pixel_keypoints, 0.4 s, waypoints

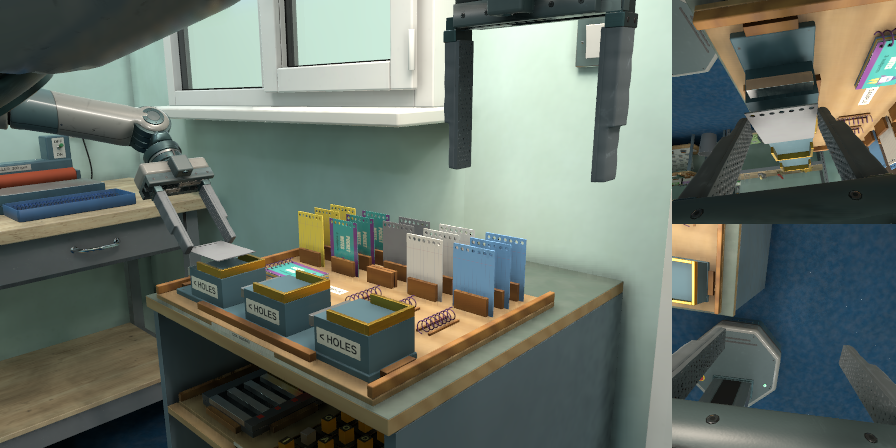R 170 -57 530, 3 97 22, 69 14 -71, 128. L -222 28 1025, 51 79 -34, 72 -17 67, 73. Base. Camera 360, -3 -97 -23

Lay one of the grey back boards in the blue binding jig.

R693195500619397500770413500 L347445497395521498351535502 B500500500
